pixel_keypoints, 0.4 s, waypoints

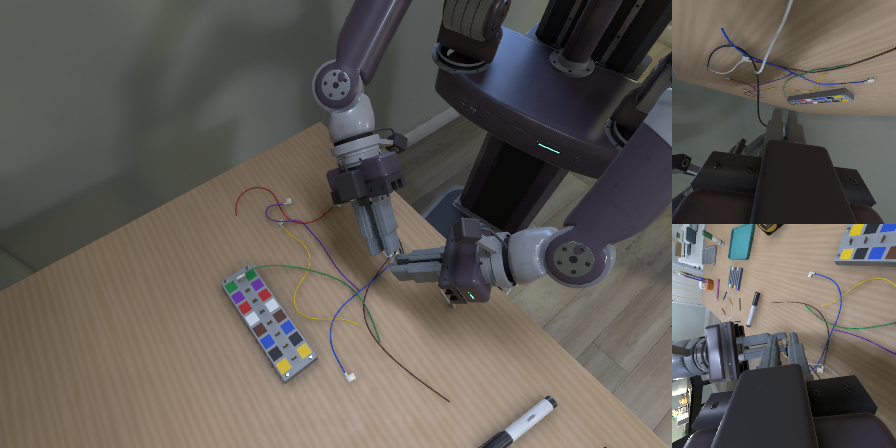R 68 29 561, 29 94 16, -76 13 64, 16. L 100 64 577, -76 13 63, -31 79 -53, 9. Camera 1423, -1 -54 -84

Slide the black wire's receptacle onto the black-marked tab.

R523408500 L646554503564572505567552500
